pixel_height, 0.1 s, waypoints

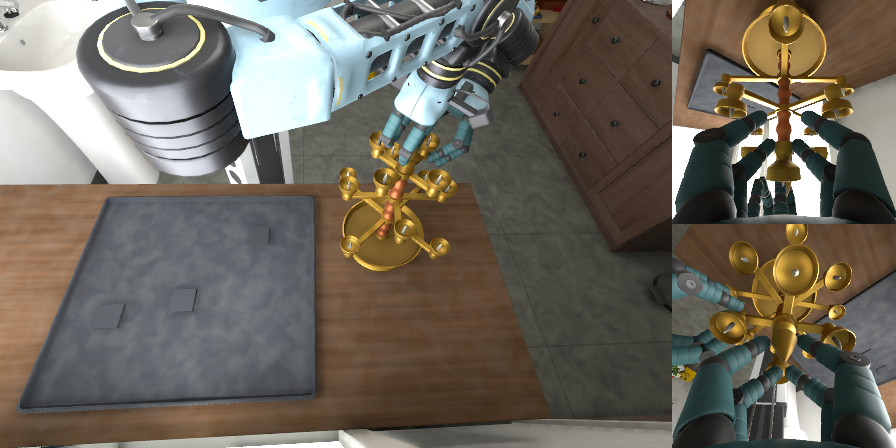R 127 360 379, -10 99 7, -57 0 -82, 27, tips 18 -22 130, 19 21 131, -19 8 127, -19 -9 127. L 198 419 426, -49 70 -51, 72 0 -70, 34, tips 19 25 131, 19 -25 131, -19 -17 133, -19 16 133. Base. Camera 686, 4 85 52, 100 -5 0

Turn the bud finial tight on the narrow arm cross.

R399147326500451500499t500501500i500501500m500501500r500499500 L428151267500500500499t500499500i500500500m500513496r500488496 B500500500
